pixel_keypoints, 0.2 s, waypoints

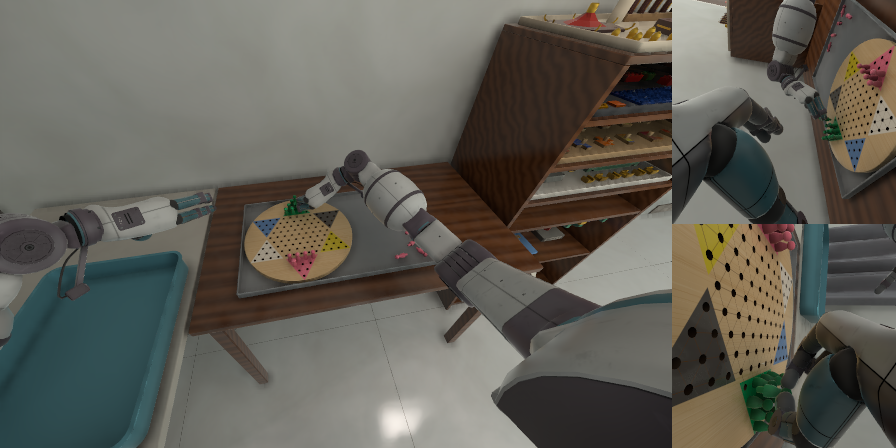R -121 -84 921, -61 8 79, -62 56 -54, 0, tips 26 43 133, 27 70 136, 9 56 78. L -373 -17 595, -10 -9 99, -92 38 -6, 119, tips 21 14 152, 30 -130 154, 6 -130 154. Base. Camera 685, 0 -69 -72

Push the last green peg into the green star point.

R485460509469465512464471505t501505498i501495498m500500500 L312494500t500500500i500500500m500500500 B500500500
